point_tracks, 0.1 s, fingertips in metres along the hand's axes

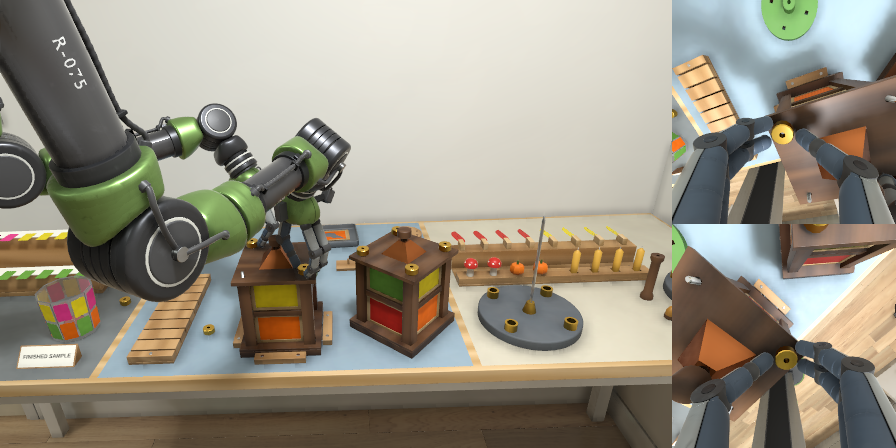R -60 74 870, 8 92 39, 74 21 -64, 25, tips 0 -21 145, 12 21 146, -12 22 147. L -173 31 973, -2 90 44, 91 20 -36, 25, tips 0 21 145, 12 -20 146, -12 -21 146. Base. Camera 624, -4 -91 -42
0: (295.4, 202.1, 0.824)
1: (294.3, 259.9, 0.884)
2: (311.1, 266.1, 0.855)
3 thumb: (0.000, -0.021, 0.145)
4 index: (0.012, 0.021, 0.146)
5 middle: (-0.012, 0.022, 0.147)
10: (247.8, 183.7, 0.921)
11: (260.6, 240.2, 0.965)
12: (242.4, 235.8, 0.981)
13 thumb: (0.000, 0.021, 0.145)
14 index: (0.012, -0.020, 0.146)
15 middle: (-0.012, -0.021, 0.146)
base: (0.000, 0.000, 0.000)

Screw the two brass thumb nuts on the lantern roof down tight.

0: (294.1, 203.7, 0.819)
1: (289.8, 264.3, 0.871)
2: (314.9, 263.2, 0.866)
3 thumb: (0.000, -0.022, 0.145)
10: (248.5, 183.5, 0.926)
11: (263.5, 237.3, 0.981)
12: (240.2, 239.3, 0.970)
13 thumb: (0.000, 0.023, 0.146)
14 index: (0.012, -0.022, 0.146)
15 middle: (-0.012, -0.022, 0.146)
